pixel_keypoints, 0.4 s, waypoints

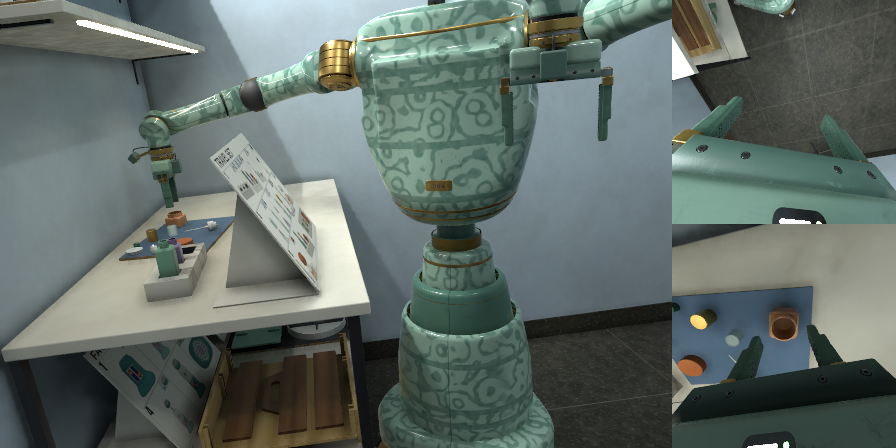R -470 -67 1462, 12 95 28, -11 -27 96, 62. L 309 -127 723, 11 95 28, 91 1 -42, 110. Base. Camera 369, -11 -95 -28

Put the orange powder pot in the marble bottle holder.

R328407502334474502339463502 L716232500 B500500500
